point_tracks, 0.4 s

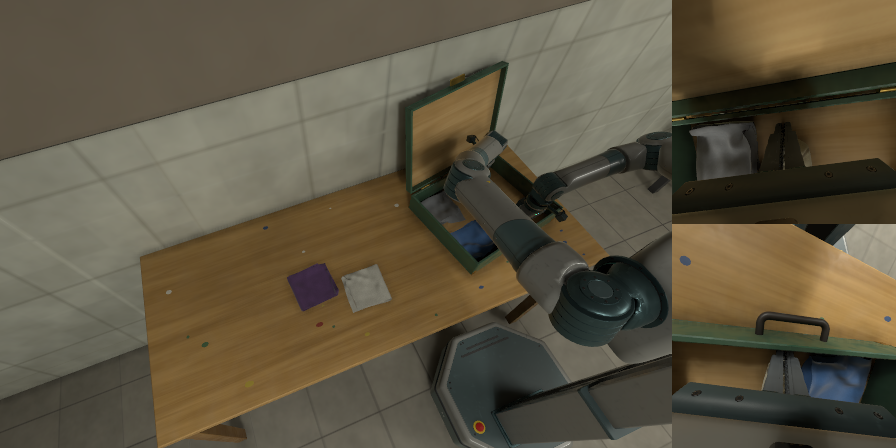R 636 40 1299, -8 60 80, -85 38 -37, 4. L 493 -147 1426, -16 49 86, 84 -39 38, 4. Base. Camera 1168, -4 -54 -84
0: (525.4, 213.6, 1.203)
1: (511.0, 232.6, 1.303)
2: (506.6, 235.2, 1.294)
10: (472.5, 168.0, 1.323)
11: (459.8, 185.4, 1.431)
12: (455.6, 187.5, 1.422)
base: (0.000, 0.000, 0.000)

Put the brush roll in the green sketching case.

0: (525.1, 213.7, 1.203)
1: (512.3, 231.8, 1.306)
2: (505.1, 236.1, 1.292)
10: (472.4, 167.9, 1.323)
11: (461.3, 184.7, 1.434)
12: (454.4, 188.1, 1.419)
